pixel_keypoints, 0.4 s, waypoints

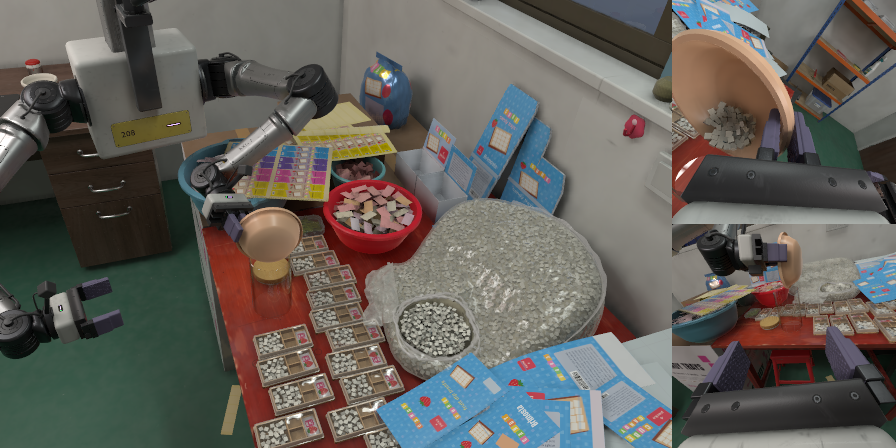R -464 161 1081, 86 -29 42, 51 55 -67, 94. L -205 18 1144, 51 67 -54, -75 5 -66, 13. Base. Camera 998, 4 -79 -62

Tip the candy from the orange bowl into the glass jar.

R211647500269589500281643500 L384460519400503512410504507 B500500500
